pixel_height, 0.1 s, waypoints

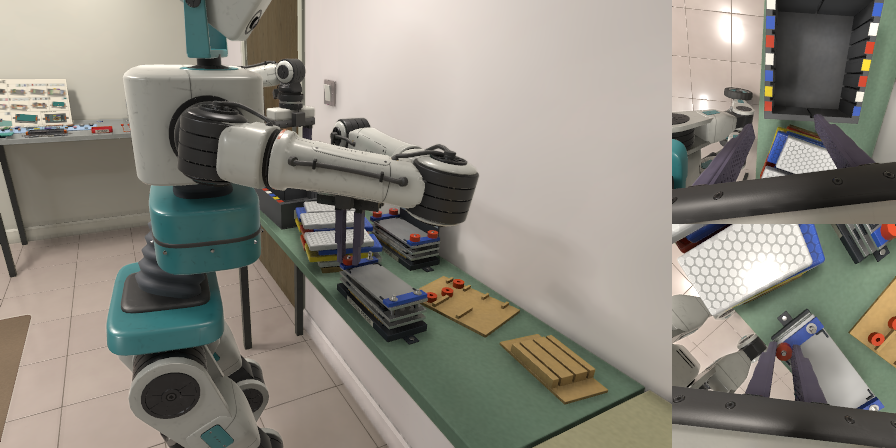R 38 415 852, 1 100 0, 93 -1 -37, 22. L -118 323 1230, 0 100 0, 77 0 64, 91. Base. Camera 500, 1 37 93, 100 -2 0

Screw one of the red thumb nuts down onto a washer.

R348256083500486501510 L290167176499501500500 B500500500
